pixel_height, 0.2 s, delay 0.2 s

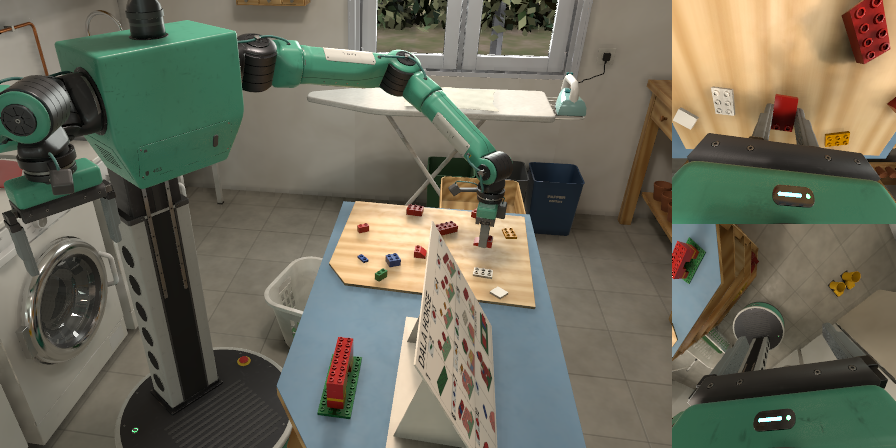R -384 427 672, 0 100 0, -71 0 -71, 110. L 382 788 1258, 0 100 1, 34 -1 94, 31. Base. Camera 840, -1 50 86, 100 2 0

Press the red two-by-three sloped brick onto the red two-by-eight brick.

R073248413500500500500 L452234088500482500469 B500500500
